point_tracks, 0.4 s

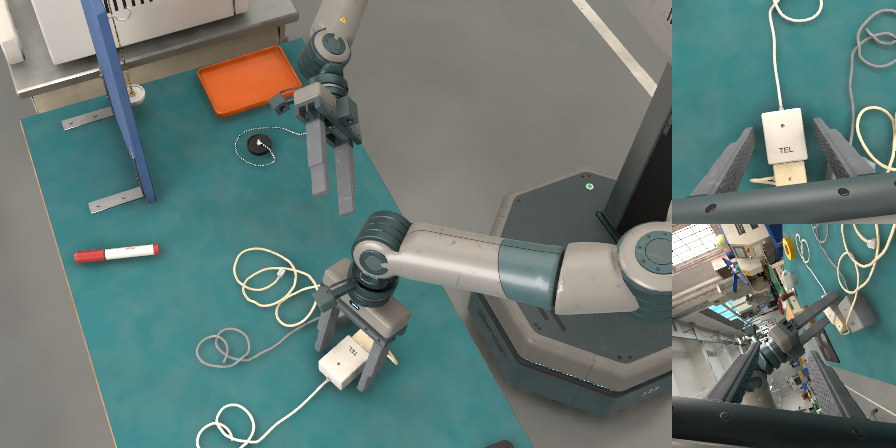R -3 -40 1337, 6 89 -45, 51 36 78, 66. L 13 207 1354, -19 70 69, -70 -59 40, 80. Camera 1254, 1 -57 -82
0: (328.2, 128.3, 1.391)
1: (317.9, 184.8, 1.304)
2: (347.5, 207.1, 1.370)
10: (360.4, 310.3, 1.271)
11: (320.4, 339.2, 1.374)
12: (367.1, 382.6, 1.333)

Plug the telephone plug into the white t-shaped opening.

0: (328.2, 128.3, 1.391)
1: (318.0, 184.9, 1.303)
2: (347.6, 207.1, 1.370)
10: (367.1, 287.6, 1.233)
11: (325.3, 319.0, 1.336)
12: (373.5, 363.1, 1.296)
